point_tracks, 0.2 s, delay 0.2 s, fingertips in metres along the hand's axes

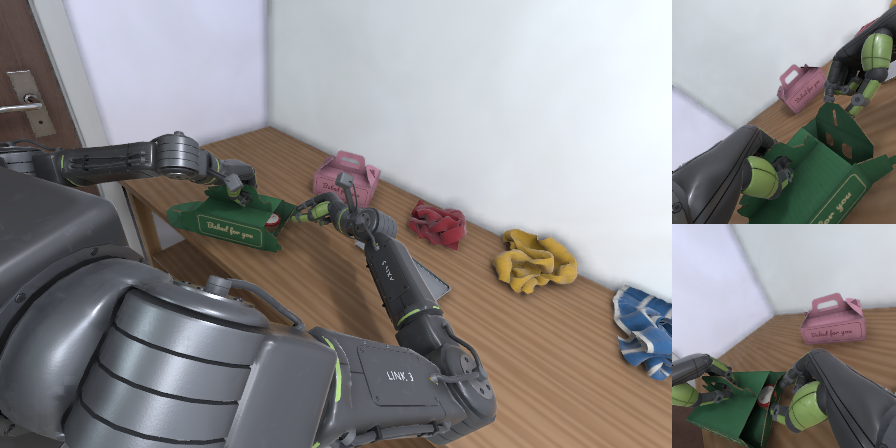R -86 -27 758, -90 19 39, 22 -57 79, 12, tips 15 27 125, 15 66 125, 6 43 75, -10 40 66, -21 39 60. L -214 -53 773, -3 64 77, -50 66 -57, 0, tips 16 -43 123, 19 -55 124, 5 -51 125, -12 -49 121, -28 -52 109. Base. Camera 540, 12 -78 -61
0: (345.1, 200.4, 0.712)
1: (295.5, 215.3, 0.745)
2: (299.9, 207.7, 0.771)
3 thumb: (0.015, 0.027, 0.125)
4 index: (0.015, 0.066, 0.125)
5 middle: (0.006, 0.043, 0.075)
6 ring: (-0.010, 0.040, 0.066)
7 little: (-0.021, 0.039, 0.060)
10: (233.7, 160.4, 0.680)
11: (241.4, 203.1, 0.767)
12: (246.9, 197.9, 0.778)
13 thumb: (0.016, -0.043, 0.123)
14 index: (0.019, -0.055, 0.124)
15 middle: (0.005, -0.051, 0.125)
16 ring: (-0.012, -0.049, 0.121)
17 little: (-0.028, -0.052, 0.109)
base: (0.000, 0.000, 0.000)

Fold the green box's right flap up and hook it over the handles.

0: (331.0, 197.6, 0.716)
1: (279.3, 206.1, 0.741)
2: (284.2, 198.7, 0.766)
6 ring: (-0.011, 0.040, 0.065)
10: (234.0, 160.8, 0.681)
11: (241.5, 203.4, 0.767)
12: (247.1, 198.2, 0.779)
13 thumb: (0.011, -0.067, 0.110)
14 index: (0.020, -0.039, 0.116)
15 middle: (0.005, -0.037, 0.116)
16 ring: (-0.012, -0.048, 0.120)
